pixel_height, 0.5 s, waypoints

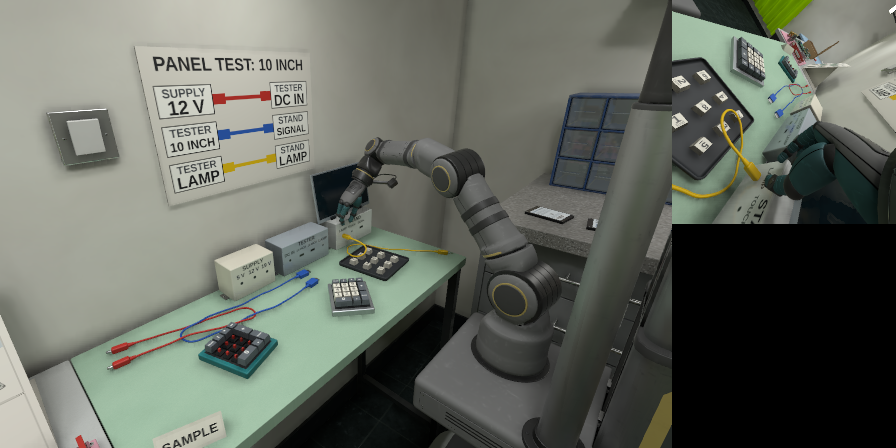R 24 389 945, -16 98 15, -69 0 -73, 11, tips 13 22 104, 13 56 105, 6 37 62. Base. Camera 481, -1 39 92, 100 2 0

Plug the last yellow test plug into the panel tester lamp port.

R346200151500500500499t500500500i500501500m500500500 B500500500
